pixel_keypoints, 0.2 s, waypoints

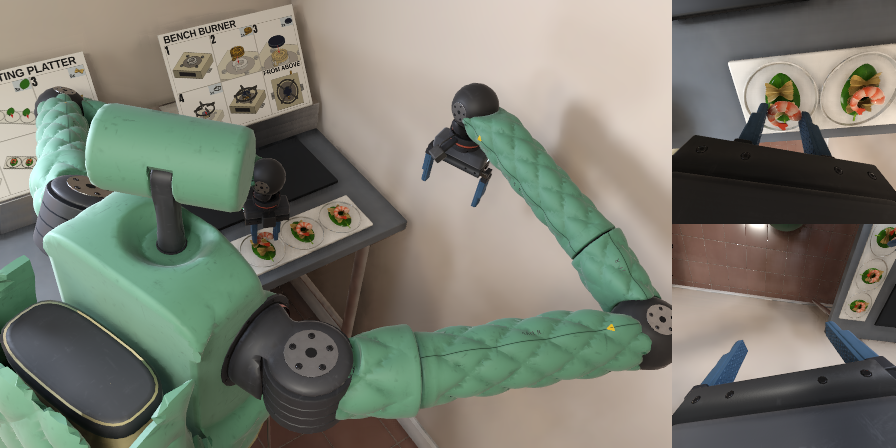R 242 -78 1441, -10 69 71, -81 -47 34, 110. L -184 32 1770, -10 69 71, 96 -13 26, 44. Base. Camera 1365, 10 -69 -71

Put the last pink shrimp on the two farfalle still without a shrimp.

R626378500640465500587423500 L430472505439519504418524506 B500500500
